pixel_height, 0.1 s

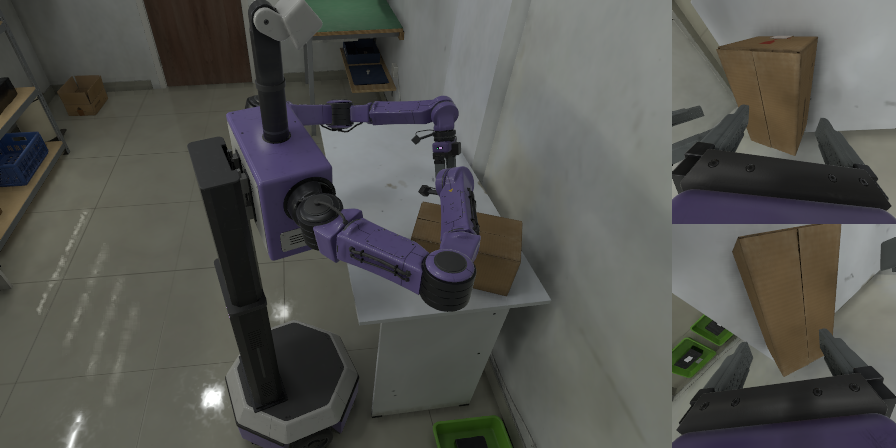R 338 842 912, 28 91 32, 30 -39 87, 94. L 340 843 1114, 11 89 -44, 50 33 80, 94. Base. Camera 1102, -1 68 73, 100 1 0

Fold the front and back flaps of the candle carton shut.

R461223287494499504500 L437163287508507498501 B500500500
